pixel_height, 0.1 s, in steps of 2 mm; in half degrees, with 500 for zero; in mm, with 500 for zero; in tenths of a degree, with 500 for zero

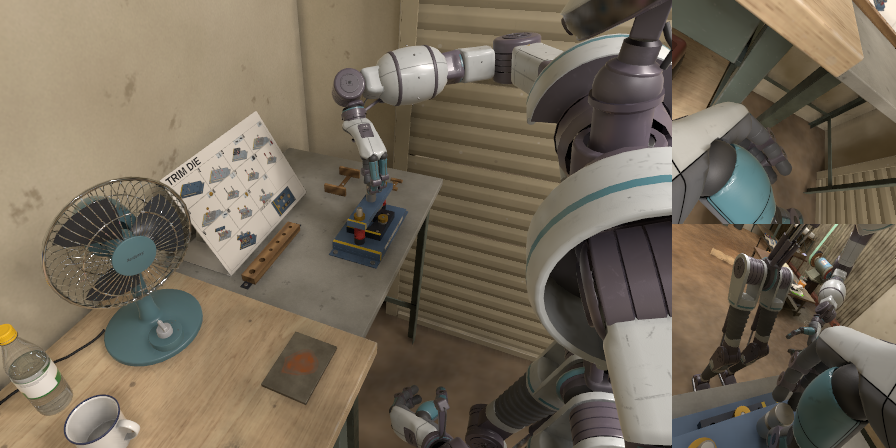R 70 663 1015, -1 100 -5, 32 -4 -95, 28, tips 21 34 153, 34 82 154, 9 82 154. L 165 916 547, 47 39 79, 84 -48 -25, 40, tips 21 -27 153, 30 -88 155, 6 -88 154. Base. Camera 1695, -2 62 78, 100 4 0

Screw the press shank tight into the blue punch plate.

R370182515502455497501t500501500m500500500 L426394389500500500500t499500500 B500500500
